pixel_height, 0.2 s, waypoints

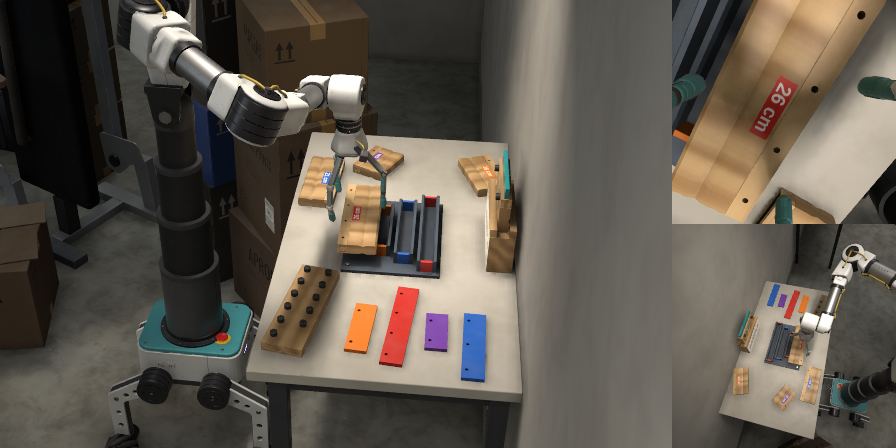R 37 1288 1947, 3 100 -1, -99 3 11, 134, tips 0 -76 200, 62 36 199, -62 36 199. Base. Camera 1381, 0 57 82, 100 0 0

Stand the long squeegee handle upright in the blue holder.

R346202092498499478480t500511500i490494500m511494500 B500500500
